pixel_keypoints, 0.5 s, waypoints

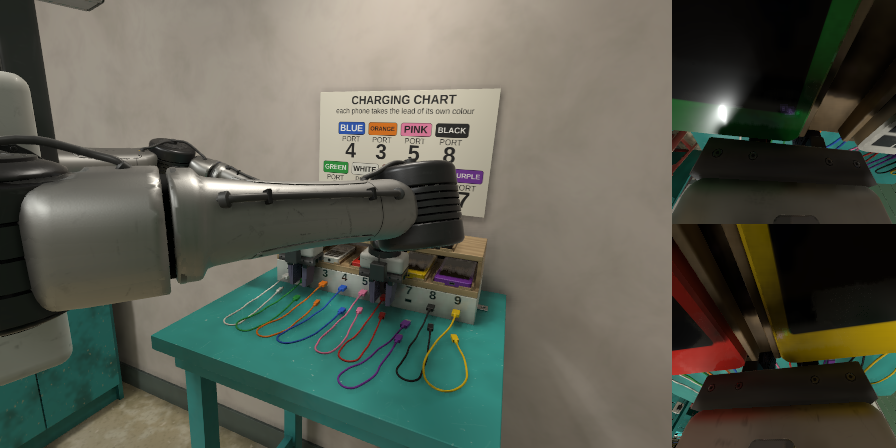R 103 160 809, -1 96 28, 90 13 -41, 24. L -85 133 894, -2 96 28, 90 13 -41, 24. Base. Camera 383, 3 -97 -24

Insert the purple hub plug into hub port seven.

R549522478536596482558603477 L457496482462568489455566478
